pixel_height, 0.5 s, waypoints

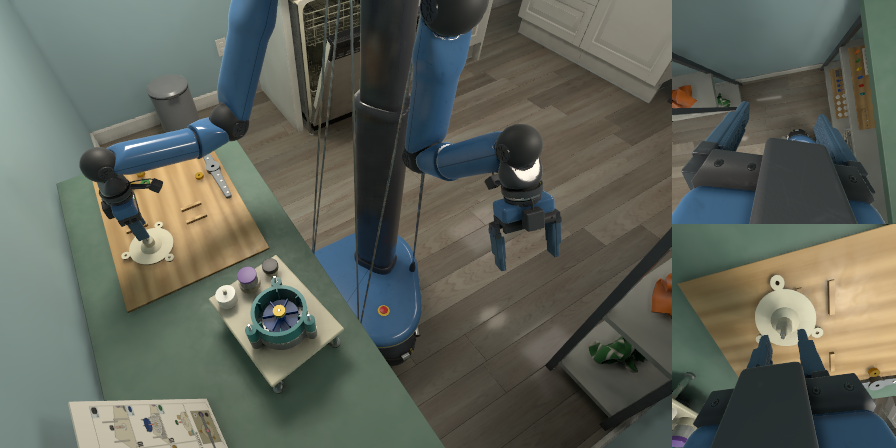R -534 833 679, 0 100 1, -45 -1 89, 38. L 344 692 474, 22 88 -42, -97 15 -19, 94. Base. Camera 930, -3 78 63, 100 4 0

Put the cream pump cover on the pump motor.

R147240042508500504501 L526255237 B500500500
